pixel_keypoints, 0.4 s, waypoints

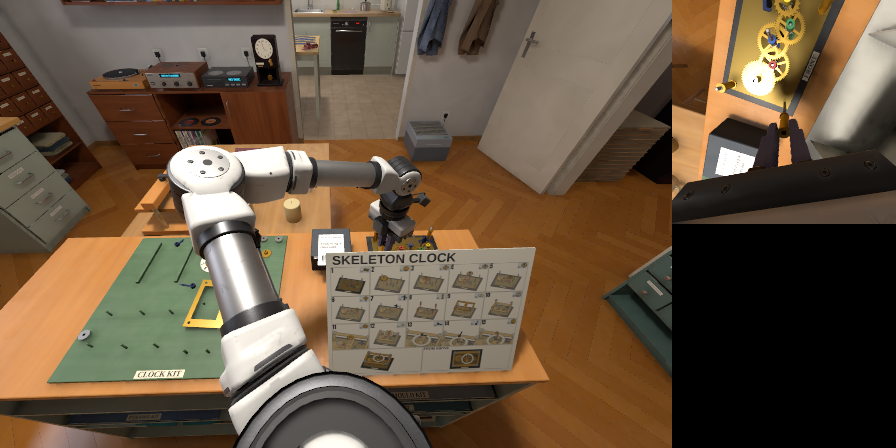R 133 56 694, -1 70 72, 58 59 -56, 15. Base. Camera 663, 0 -70 -71

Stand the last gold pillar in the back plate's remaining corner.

R555483505545527499550534511 B500500500
